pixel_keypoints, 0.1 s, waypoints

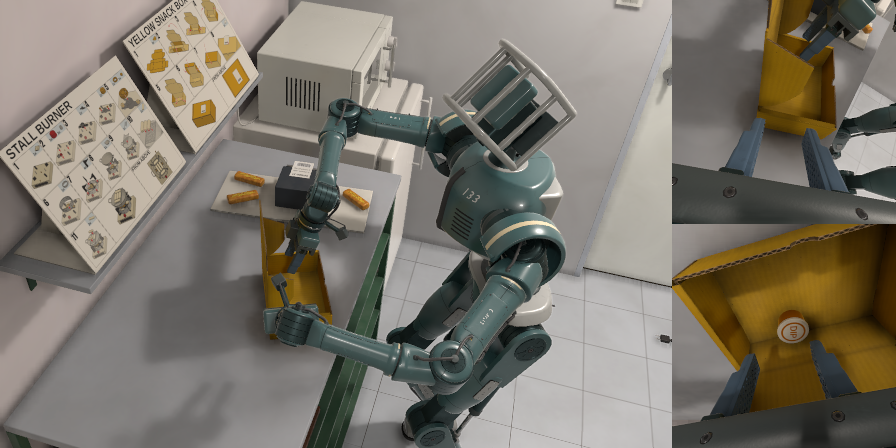R -112 91 1742, -39 74 55, 14 64 -76, 54. L -104 194 1524, -12 0 99, 99 -9 12, 40. Base. Camera 1308, 5 -76 -64

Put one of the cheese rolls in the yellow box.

R481461547464497547464524548 L455640500465628500438632500 B500500500
